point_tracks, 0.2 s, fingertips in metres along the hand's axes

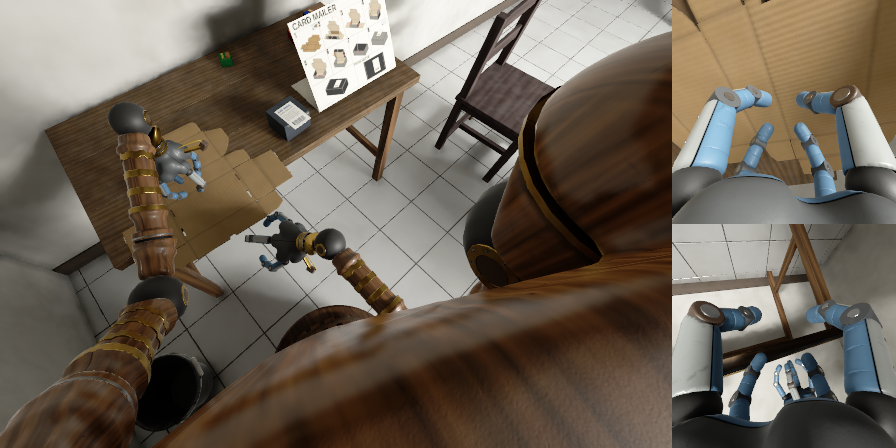R -227 55 915, -75 1 66, -65 -14 -74, 90, tips 0 -55 179, 55 0 179, 0 55 179, -55 0 179. L -472 -129 909, 0 38 93, 92 37 -15, 55, tips 0 37 179, 37 0 179, 0 -37 179, -37 0 179. Base. Camera 1633, 0 -42 -91
0: (288.8, 241.1, 0.836)
1: (278.6, 241.4, 0.956)
2: (250.0, 238.2, 0.874)
3 thumb: (0.000, -0.055, 0.179)
4 index: (0.055, 0.000, 0.179)
5 middle: (0.000, 0.055, 0.179)
6 ring: (-0.055, 0.000, 0.179)
10: (168.2, 161.1, 0.798)
11: (198.2, 186.9, 0.903)
12: (178.8, 178.8, 0.914)
13 thumb: (0.000, 0.037, 0.179)
14 index: (0.037, 0.000, 0.179)
15 middle: (0.000, -0.037, 0.179)
16 ring: (-0.037, 0.000, 0.179)
base: (0.000, 0.000, 0.000)

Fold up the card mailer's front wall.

0: (286.3, 246.9, 0.877)
1: (276.0, 244.7, 0.996)
2: (248.8, 242.7, 0.912)
4 index: (0.054, 0.000, 0.179)
5 middle: (0.000, 0.054, 0.179)
6 ring: (-0.054, 0.000, 0.179)
10: (176.3, 158.8, 0.806)
11: (206.0, 184.0, 0.912)
12: (184.9, 178.8, 0.920)
